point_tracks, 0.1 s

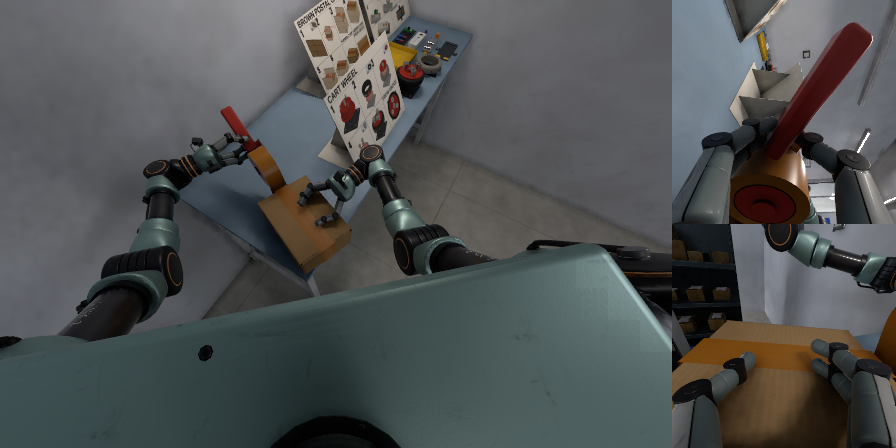R -72 -38 680, -78 63 -3, -62 -75 22, 60, tips 0 -40 145, 12 37 147, -12 38 146. L -268 -241 697, 82 -50 30, 15 -32 -94, 20, tips 0 17 145, 12 -14 146, -12 -26 148. Base. Camera 716, 0 -43 -90
0: (342.2, 184.3, 0.684)
1: (318.5, 220.4, 0.671)
2: (302.0, 200.0, 0.689)
3: (0.000, -0.040, 0.145)
4: (0.012, 0.037, 0.147)
5: (-0.012, 0.038, 0.146)
10: (205.6, 158.9, 0.662)
11: (243.6, 137.8, 0.679)
12: (246.5, 146.3, 0.716)
13: (0.000, 0.017, 0.145)
14: (0.012, -0.014, 0.146)
15: (-0.012, -0.026, 0.148)
base: (0.000, 0.000, 0.000)

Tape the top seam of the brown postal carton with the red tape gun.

0: (342.5, 186.0, 0.690)
1: (318.6, 221.4, 0.680)
2: (303.0, 201.6, 0.696)
3: (0.000, -0.037, 0.146)
4: (0.012, 0.037, 0.146)
5: (-0.012, 0.038, 0.147)
10: (206.9, 159.8, 0.664)
11: (245.4, 140.5, 0.687)
12: (247.3, 145.9, 0.710)
13: (0.000, -0.004, 0.136)
14: (0.012, -0.001, 0.141)
15: (-0.012, 0.002, 0.138)
